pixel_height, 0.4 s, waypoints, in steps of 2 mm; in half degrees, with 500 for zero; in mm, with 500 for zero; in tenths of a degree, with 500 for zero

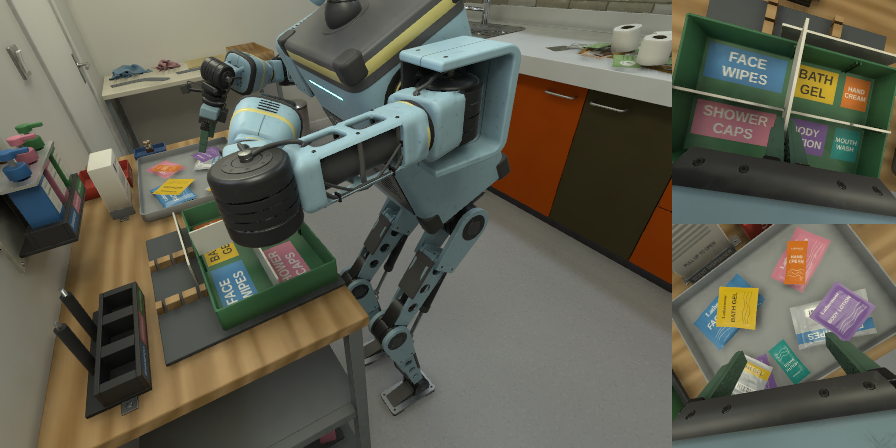R -440 418 1059, -42 91 -4, -8 1 100, 110. L -209 420 637, -35 92 -18, -47 0 88, 3. Base. Camera 1352, -5 59 81, 100 9 0

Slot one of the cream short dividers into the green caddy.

R206140467 L256213464500500501497 B500500500
